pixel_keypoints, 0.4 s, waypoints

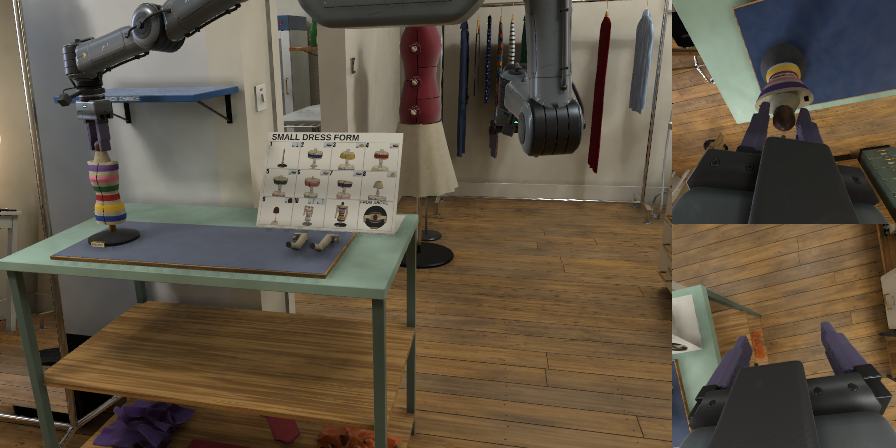R 452 -187 1483, 17 68 71, 96 5 -28, 94. L -639 -211 1588, 5 96 29, 79 14 -60, 38. Base. Camera 1327, -4 -95 -30

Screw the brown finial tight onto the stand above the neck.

R678331500 L258315499276381514254383486
